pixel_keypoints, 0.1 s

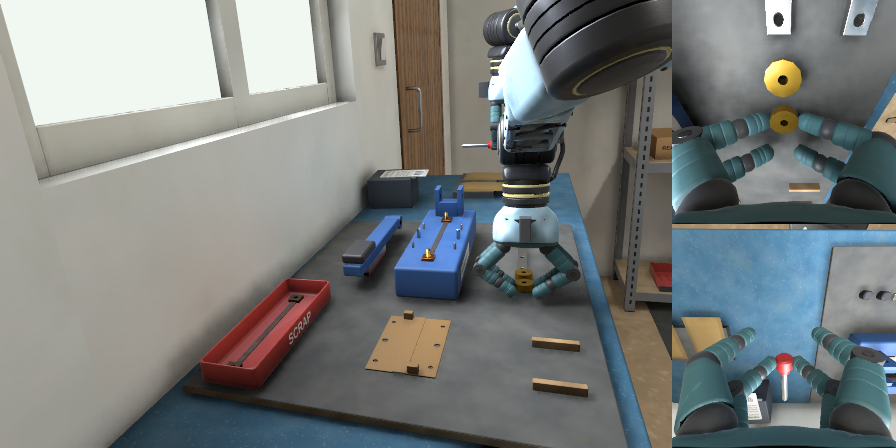R 355 -175 1006, 10 95 30, -35 31 -88, 57, tips 19 -37 131, 19 37 131, -19 16 131, -19 -16 131. L 262 105 670, 5 98 17, 93 1 -37, 21, tips 18 19 109, 19 -19 109, -19 -18 108, -19 18 108. Base. Camera 336, -10 -95 -30

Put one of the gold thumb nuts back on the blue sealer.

R667286500668370503666379497t500500500i500500500m500483493r500517493 L687484500696611504676610496t500497498i500506496m500504497r500496497 B500500500
